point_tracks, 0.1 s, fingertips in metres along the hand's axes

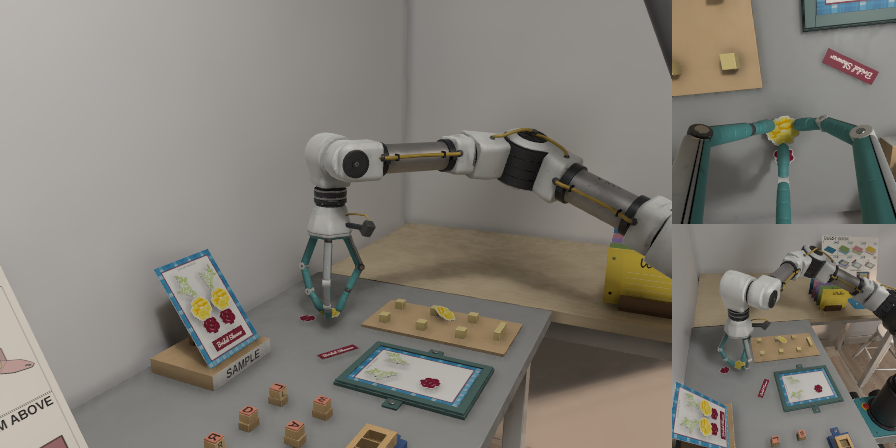R -13 160 1120, -1 97 25, -90 10 -42, 28, tips 0 -20 198, 18 10 199, -18 10 199. Base. Camera 464, -1 -97 -24
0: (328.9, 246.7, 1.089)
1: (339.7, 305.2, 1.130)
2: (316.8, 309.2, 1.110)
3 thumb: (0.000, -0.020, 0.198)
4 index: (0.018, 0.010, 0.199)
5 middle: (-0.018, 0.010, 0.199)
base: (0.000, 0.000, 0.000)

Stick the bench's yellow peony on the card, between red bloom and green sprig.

0: (341.0, 250.7, 1.049)
1: (345.7, 310.5, 1.092)
2: (336.0, 316.5, 1.065)
3 thumb: (0.000, -0.019, 0.198)
4 index: (0.013, 0.008, 0.197)
5 middle: (-0.014, 0.008, 0.197)
